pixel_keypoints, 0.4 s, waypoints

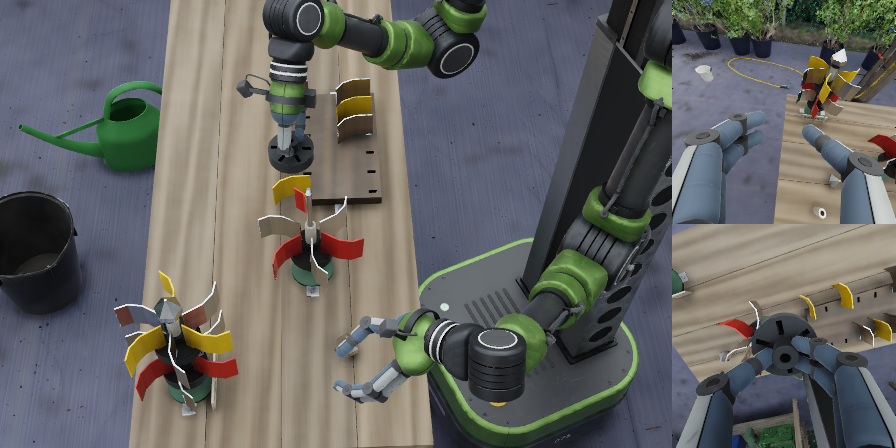R -78 -141 1628, 0 57 82, 16 -81 56, 17, tips 0 -18 145, 12 17 147, -12 16 146. L 16 203 1342, -82 37 43, -7 -82 57, 40, tips 0 29 145, 12 -28 147, -12 -28 147. Base. Camera 1543, -1 -57 -82

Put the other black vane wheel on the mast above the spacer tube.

R471298475473379479475363474t500510496i500492497m500492497 L582672500508686499512740501t500499500i500500500m500501500 B500500500
